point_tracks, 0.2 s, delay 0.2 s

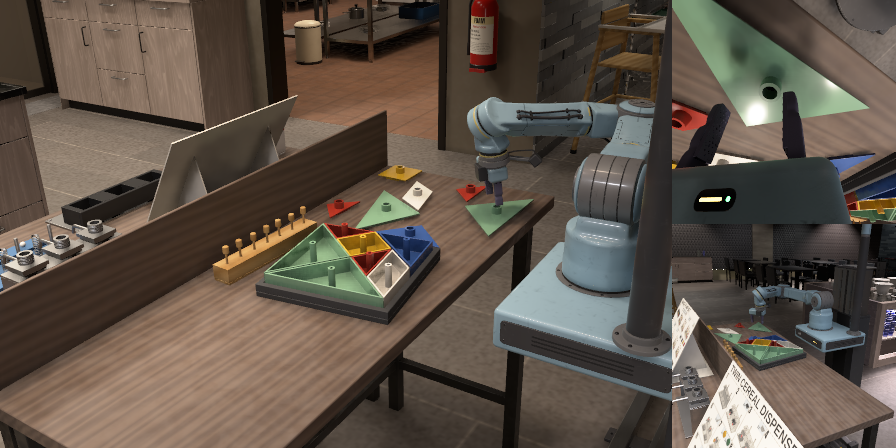R 375 -58 1749, 18 89 42, 13 40 -91, 60. Base. Camera 1530, -4 -91 -41
0: (492.2, 149.9, 1.698)
1: (491.6, 191.8, 1.785)
2: (502.8, 204.7, 1.712)
base: (0.000, 0.000, 0.000)

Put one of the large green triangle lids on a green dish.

0: (491.5, 153.2, 1.699)
1: (492.4, 194.4, 1.786)
2: (504.2, 207.4, 1.713)
